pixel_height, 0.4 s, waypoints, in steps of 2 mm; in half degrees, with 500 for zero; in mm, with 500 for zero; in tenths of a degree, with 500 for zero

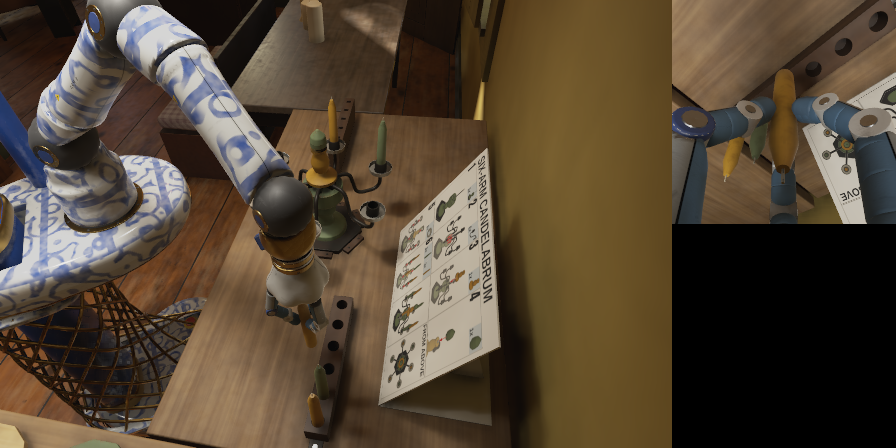R -83 623 385, 0 100 0, 98 0 17, 13, tips 0 -15 145, 13 8 145, -12 7 145. Base. Camera 1551, -4 72 69, 100 5 0

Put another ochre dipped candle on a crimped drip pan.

R258236496500500501487t500509496i487493493m513493492 B500500500
